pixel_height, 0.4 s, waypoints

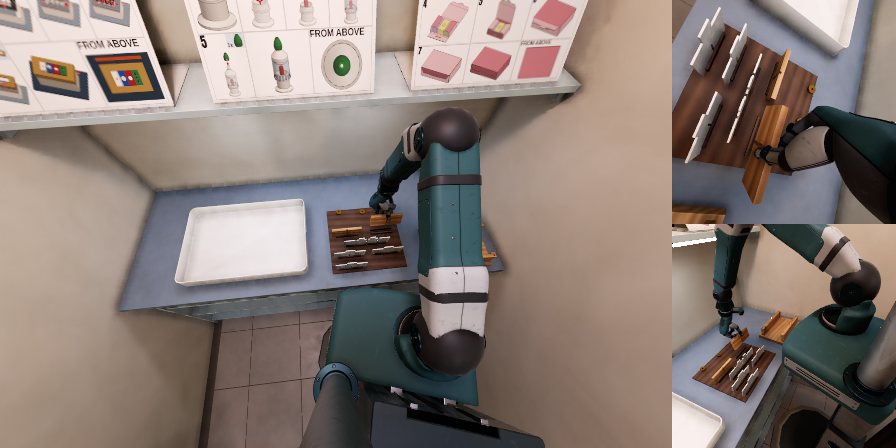R 209 817 500, 57 82 -10, -76 57 31, 0, tips 42 34 123, 22 45 118, 5 36 71. Base. Camera 964, 0 88 48, 100 0 0

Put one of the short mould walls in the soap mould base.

R394212148500516501500t494505500i499497498m500500500 B500500500
